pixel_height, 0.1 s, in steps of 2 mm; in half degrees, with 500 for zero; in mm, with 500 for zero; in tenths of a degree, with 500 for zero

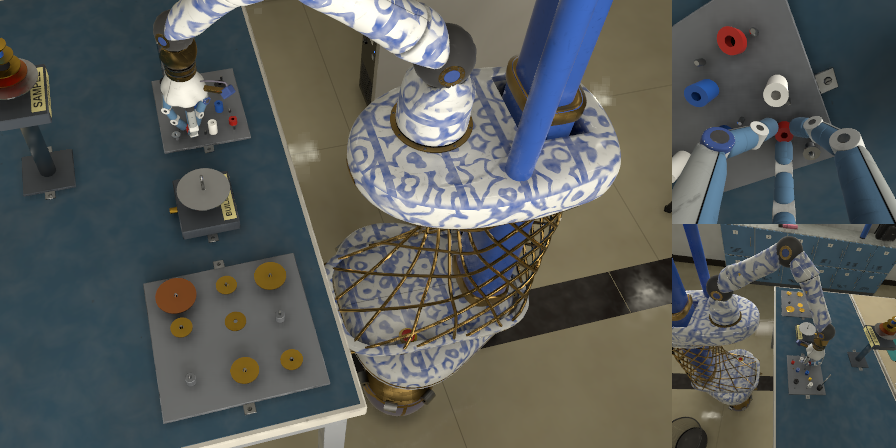R -265 1205 1094, -1 100 0, -64 -1 -77, 14, tips 0 -15 147, 13 7 148, -13 7 148. Base. Camera 2028, 3 82 58, 100 -3 0

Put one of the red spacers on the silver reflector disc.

R189123413500500500486t500504498i494497496m506496496 B500500500
